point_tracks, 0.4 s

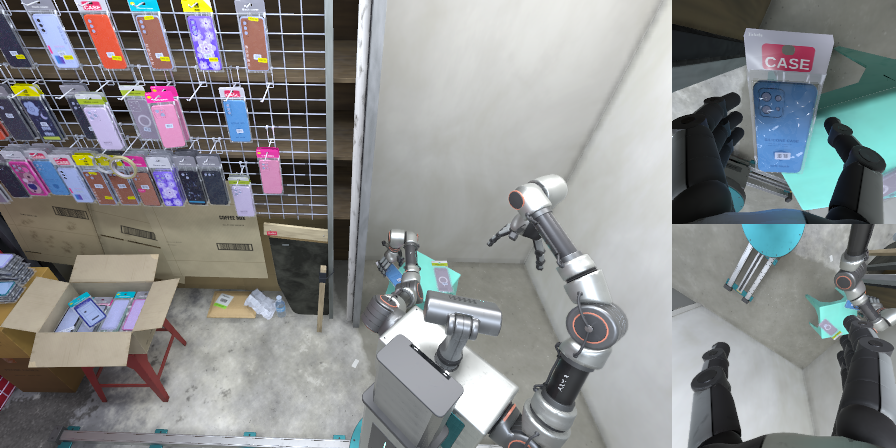R 549 84 1132, 0 73 68, -67 -51 54, 126, tips 0 -75 145, 23 74 147, 0 74 147, -23 74 147. L 296 235 1987, -1 73 68, 89 -31 34, 97, tips 0 58 146, 23 -57 147, 0 -57 147, -23 -57 147. Base. Camera 1995, 0 -73 -68
0: (529.8, 221.5, 1.050)
1: (538.8, 264.1, 1.092)
2: (493.9, 237.8, 1.171)
3: (0.000, -0.075, 0.145)
4: (0.023, 0.074, 0.147)
5: (0.000, 0.074, 0.147)
6: (-0.023, 0.074, 0.147)
10: (392.9, 251.7, 1.905)
11: (399.4, 263.2, 2.006)
12: (381.0, 270.8, 1.967)
13: (0.000, 0.058, 0.146)
14: (0.023, -0.057, 0.147)
15: (0.000, -0.057, 0.147)
16: (-0.023, -0.057, 0.147)
base: (0.000, 0.000, 0.000)

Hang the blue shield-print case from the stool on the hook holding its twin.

0: (529.8, 221.6, 1.050)
1: (538.8, 264.2, 1.092)
2: (493.9, 237.8, 1.171)
10: (391.3, 250.7, 1.931)
11: (397.1, 262.8, 2.032)
12: (378.8, 269.7, 1.989)
13: (0.000, 0.059, 0.145)
16: (-0.023, -0.058, 0.147)
